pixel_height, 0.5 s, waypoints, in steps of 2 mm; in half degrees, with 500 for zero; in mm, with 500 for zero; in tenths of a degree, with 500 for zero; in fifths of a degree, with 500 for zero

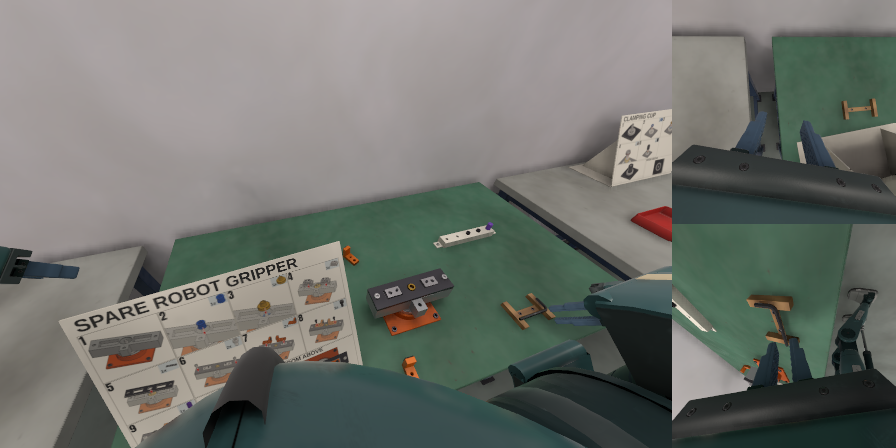R 526 515 241, -54 79 31, 25 49 -83, 17. L -488 322 225, 1 87 49, 100 -1 0, 48. Base. Head -17 43. Camera 1426, 0 68 73, 100 0 0

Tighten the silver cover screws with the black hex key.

R533314438
